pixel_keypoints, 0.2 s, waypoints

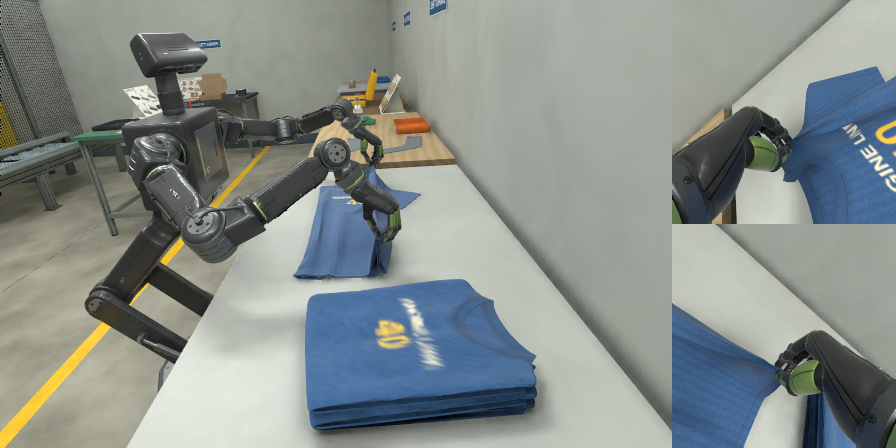R 101 25 899, 3 91 42, 100 0 -6, 0, tips 17 44 122, 23 60 126, 3 58 125, -13 51 122, -28 53 109. L 130 -225 1449, 2 91 42, -100 0 5, 0, tips 17 -47 121, 22 -61 126, 4 -58 125, -13 -53 122, -27 -56 109. Base. Camera 503, -8 -91 -41

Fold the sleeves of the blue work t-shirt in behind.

R541439498t503526486i497479491m501490495r500500500l500500500 L533359499530407499535407499t501478488i498519493m500509496r500500500l500500500 B500500500
